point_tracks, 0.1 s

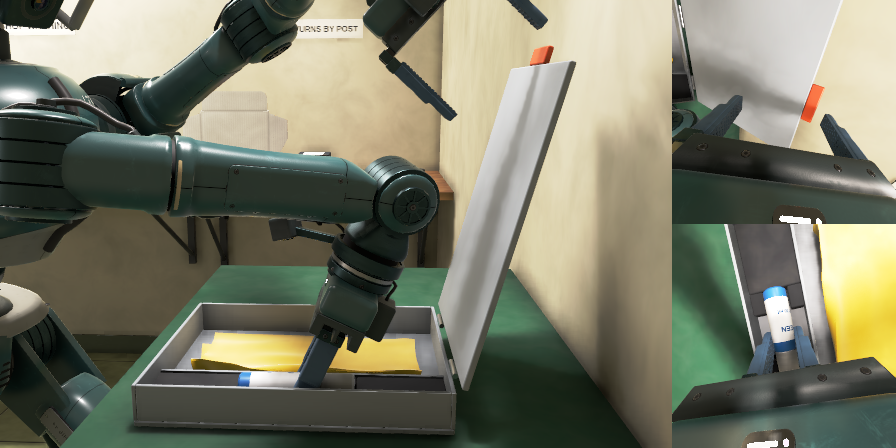R -31 158 662, -42 89 20, 6 -20 98, 28. L 150 -157 668, 73 68 8, 68 -71 -19, 110. Base. Camera 314, 0 -98 -20
0: (355.6, 278.1, 0.637)
1: (300.6, 396.2, 0.638)
2: (305.6, 375.1, 0.685)
10: (399.9, -23.9, 0.658)
11: (536.8, 12.3, 0.655)
12: (440.8, 111.7, 0.680)
base: (0.000, 0.000, 0.000)

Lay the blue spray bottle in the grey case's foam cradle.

0: (355.5, 283.3, 0.638)
1: (302.0, 394.8, 0.652)
2: (304.2, 385.6, 0.673)
10: (400.0, -24.0, 0.658)
11: (536.9, 12.3, 0.655)
12: (440.8, 111.7, 0.680)
